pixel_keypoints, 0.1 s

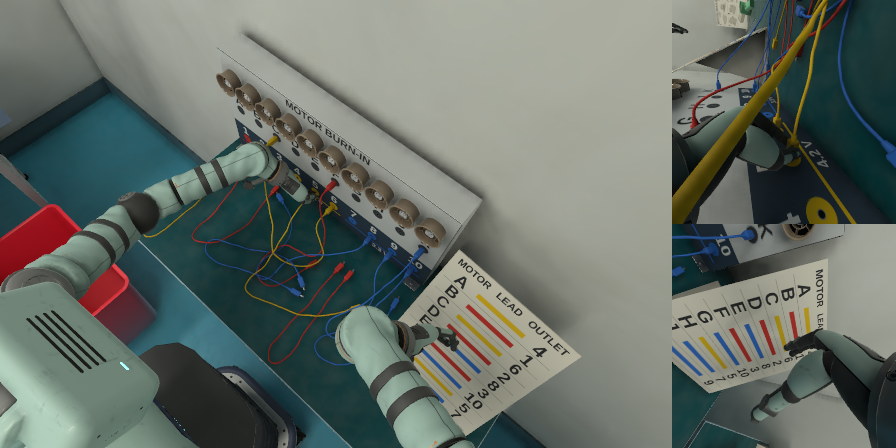R 168 245 769, 32 78 54, 79 -54 30, 81, tips 13 -10 103, 18 89 104, 3 90 105. L -71 -80 1168, 40 2 92, -67 -67 31, 0, tips 16 -31 104, 13 -49 105, 6 -38 53. Base. Camera 1075, 4 -45 -89

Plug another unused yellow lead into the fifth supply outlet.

R577636501572728501612675501t500500500i500500500 L452446504473450503476455505t499476488i506528484m500500500 B500500500
